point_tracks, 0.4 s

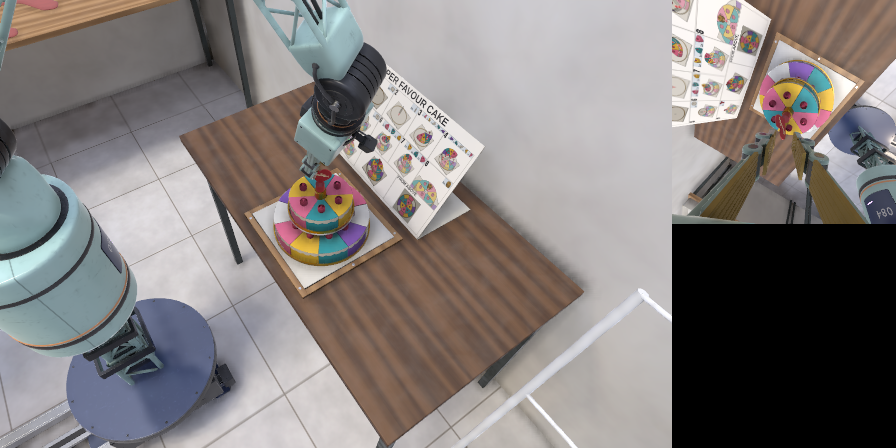R -44 -134 969, -19 23 95, -59 75 -30, 32. Base. Camera 971, 0 -60 -80
0: (324.5, 140.3, 0.855)
1: (322.3, 154.1, 0.977)
2: (308.2, 170.7, 0.962)
base: (0.000, 0.000, 0.000)

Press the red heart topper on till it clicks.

0: (316.5, 121.4, 0.880)
1: (320.6, 151.1, 0.996)
2: (313.5, 168.3, 0.970)
